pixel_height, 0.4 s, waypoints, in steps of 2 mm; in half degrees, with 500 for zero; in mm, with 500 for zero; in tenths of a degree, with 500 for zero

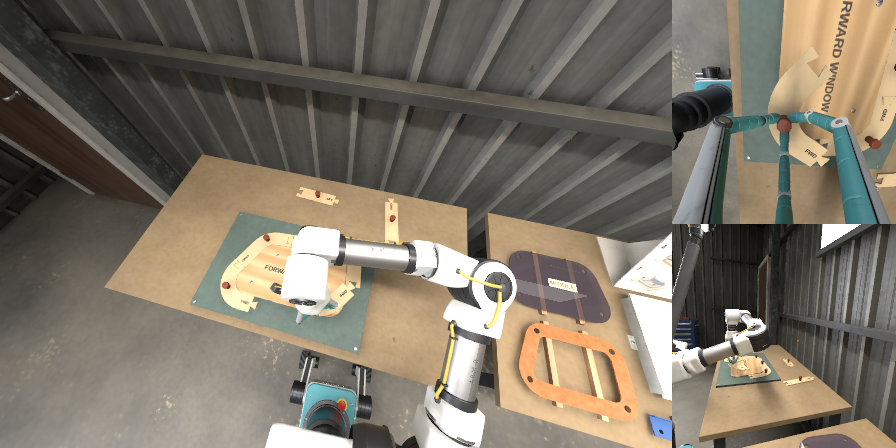R -58 695 107, -1 100 1, 64 0 77, 11, tips 0 -12 198, 10 6 198, -10 7 198. Base. Camera 1632, 0 88 48, 100 0 0

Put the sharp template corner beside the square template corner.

R333314466501434499489t500509497i485494494m515493494 B500500500
